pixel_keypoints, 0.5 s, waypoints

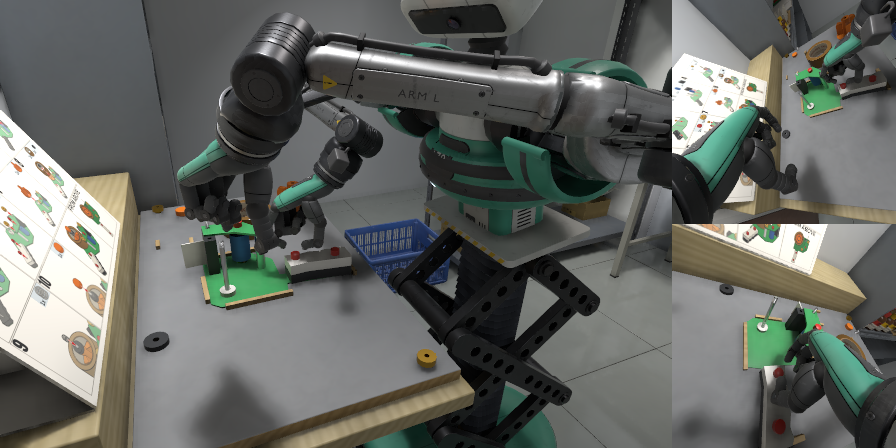R -72 45 755, -2 96 27, -99 -6 14, 14, tips 17 26 106, 17 67 108, 6 44 68, -10 42 59, -22 41 53. L -103 17 491, 0 90 44, 67 33 -67, 37, tips 15 -11 113, 15 -83 114, 7 -44 74, -10 -40 66, -21 -39 60. Base. Camera 440, -1 -90 -43

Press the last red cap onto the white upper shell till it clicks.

R446437477458537500442534499t500501500i500500500m500499507r500499507l501499506 L397363500421534503396509497t499500500i500500500m500500500r500500500l501500500 B500500500
